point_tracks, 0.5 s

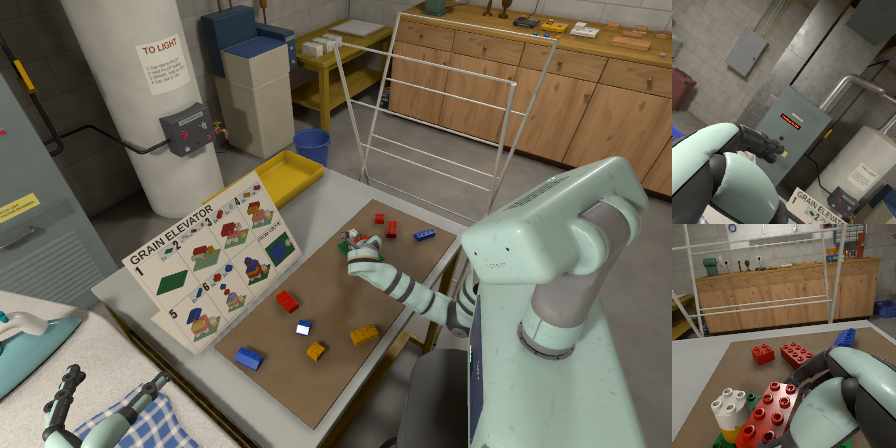R 78 56 1176, -39 2 92, 86 -36 37, 41, tips 13 2 105, 13 73 105, 5 38 52. L -235 165 413, 7 -57 82, 100 1 -8, 81, tips 13 10 103, 18 -89 104, 3 -89 105. Base. Camera 893, -1 -74 -68
0: (380.2, 242.4, 1.066)
1: (352.2, 245.1, 1.165)
2: (368.8, 237.5, 1.188)
3: (0.013, 0.002, 0.105)
4: (0.013, 0.073, 0.105)
5: (0.005, 0.038, 0.052)
10: (37.0, 509.7, 0.315)
11: (161.1, 379.6, 0.409)
12: (71.7, 375.3, 0.417)
13: (0.013, 0.010, 0.103)
14: (0.018, -0.089, 0.104)
15: (0.003, -0.089, 0.105)
base: (0.000, 0.000, 0.000)

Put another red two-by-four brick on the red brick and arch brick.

0: (380.0, 244.4, 1.071)
1: (354.2, 246.0, 1.173)
2: (366.6, 240.3, 1.190)
3: (0.013, 0.015, 0.105)
4: (0.013, 0.059, 0.105)
5: (0.005, 0.038, 0.053)
10: (36.9, 510.7, 0.314)
11: (161.1, 380.3, 0.408)
12: (71.6, 375.9, 0.416)
